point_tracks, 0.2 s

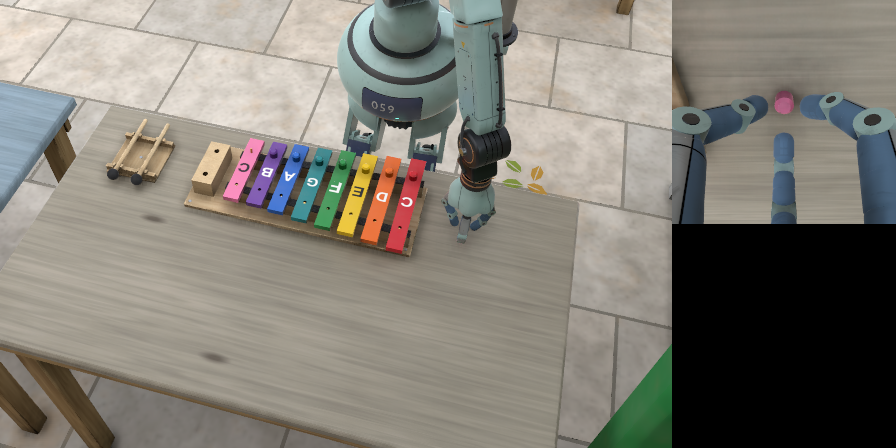R 268 7 1498, 0 60 80, 70 57 -43, 30, tips 0 -23 146, 20 11 147, -20 12 147. Base. Camera 1235, 0 -60 -80
0: (471.8, 189.6, 1.403)
1: (453.6, 219.4, 1.509)
2: (472.2, 233.1, 1.488)
3: (0.000, -0.023, 0.146)
4: (0.020, 0.011, 0.147)
5: (-0.020, 0.012, 0.147)
base: (0.000, 0.000, 0.000)

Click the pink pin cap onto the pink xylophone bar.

0: (470.3, 195.9, 1.419)
1: (454.1, 226.2, 1.523)
2: (469.2, 237.4, 1.505)
3: (0.000, -0.019, 0.146)
4: (0.016, 0.009, 0.147)
5: (-0.016, 0.010, 0.147)
